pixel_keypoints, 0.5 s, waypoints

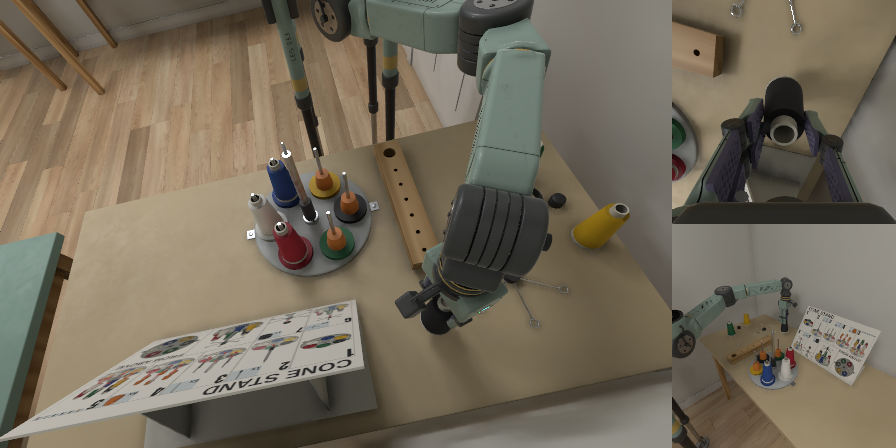R 166 122 491, 13 48 87, 44 76 -49, 40. Base. Camera 646, -13 -48 -87

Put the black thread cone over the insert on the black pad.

R547340391536421412559455419 B500500500
